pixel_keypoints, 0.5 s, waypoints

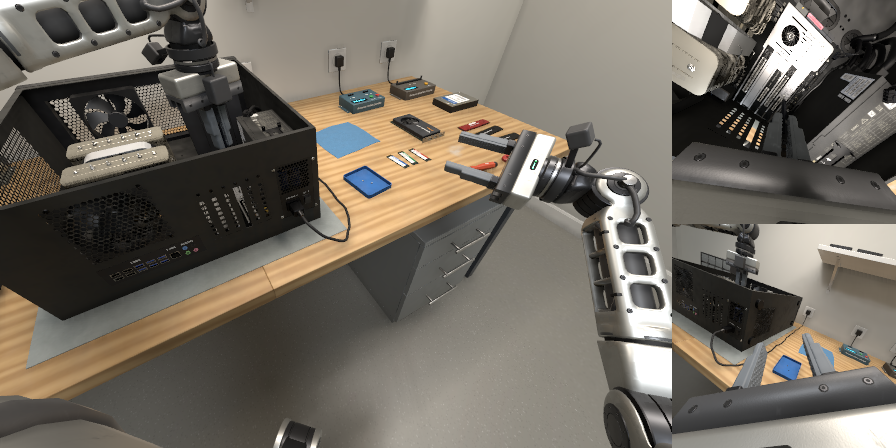R 213 -123 460, -83 -39 39, 47 -87 14, 50. L -213 -158 498, 0 70 71, 58 -58 57, 8. Camera 409, 0 -70 -72

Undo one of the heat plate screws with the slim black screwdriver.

R699426501613418500630368500 L365266501392374483383371521
